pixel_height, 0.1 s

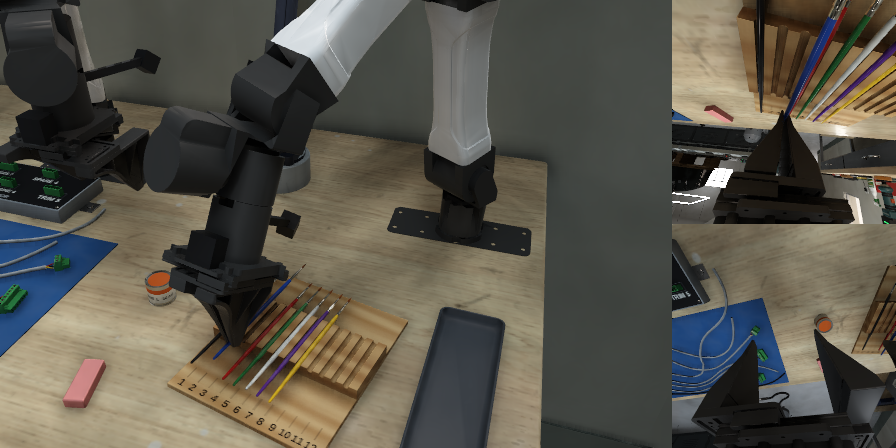R -268 349 612, 0 100 0, 95 0 -31, 75. L -101 440 438, -24 87 -43, 87 0 -49, 3. Camera 481, 0 56 83, 100 -1 0

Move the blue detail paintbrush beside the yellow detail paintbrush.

R109175132500500500500 L249337050499500501497
